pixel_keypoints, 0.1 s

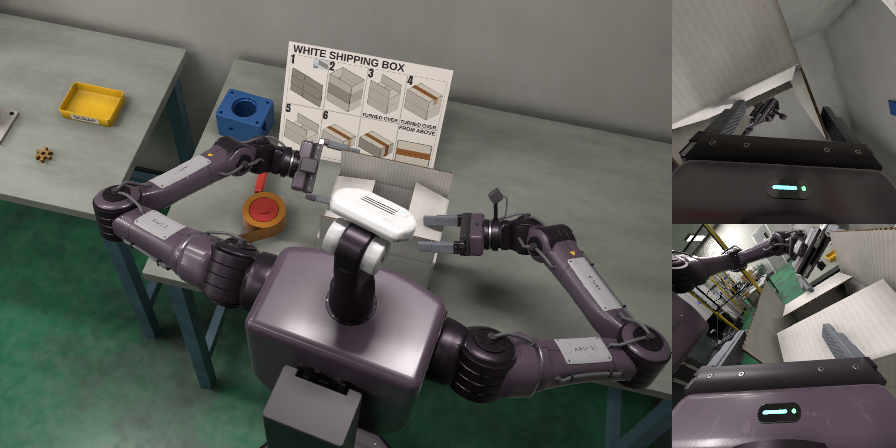R 194 19 1639, -98 -2 21, 20 -45 87, 109. L 28 -105 1731, 97 23 11, 22 -97 6, 110. Base. Camera 1639, 3 -55 -84

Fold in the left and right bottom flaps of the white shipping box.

R642521511584539514589502509 L459417509516398509504475510 B500500500
